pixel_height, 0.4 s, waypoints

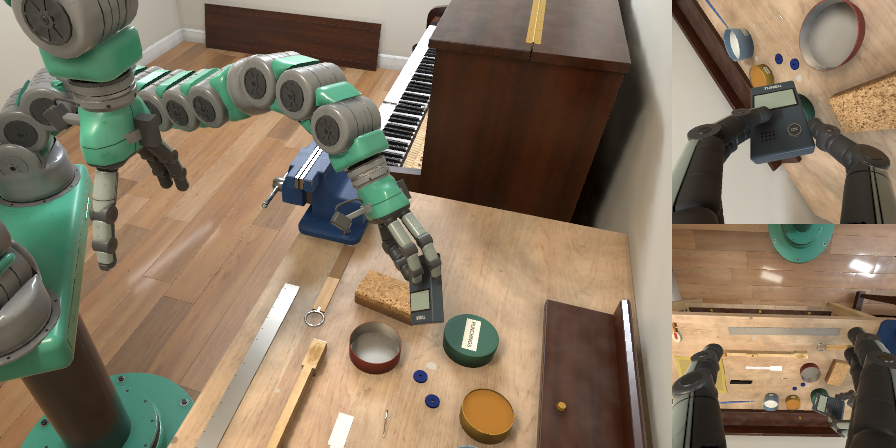R -227 385 481, 0 100 0, 25 0 97, 126, tips 0 -75 146, 12 74 147, -12 74 147. L 117 551 550, 43 73 -54, -23 66 71, 46, tips 0 33 145, 12 -21 145, -12 -41 147. Camera 682, 0 64 77, 100 0 0

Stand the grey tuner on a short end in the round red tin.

R142213297 L391277139535540480484t500486496i500500500m500522497
